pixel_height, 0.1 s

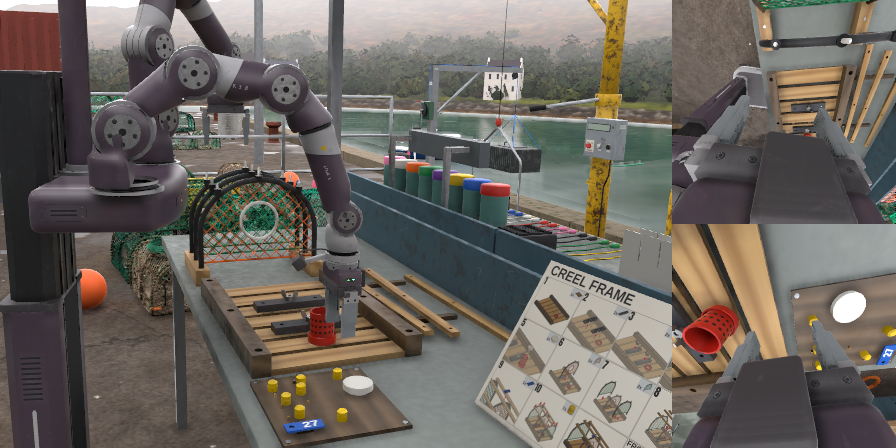R 19 491 1312, -1 100 1, 37 1 -93, 76. L -291 173 1836, 0 100 0, 99 0 10, 94. Base. Camera 591, 0 21 98, 100 -2 0

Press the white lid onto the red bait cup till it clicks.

R348338089499500500500 L225139418500500500500 B500500500
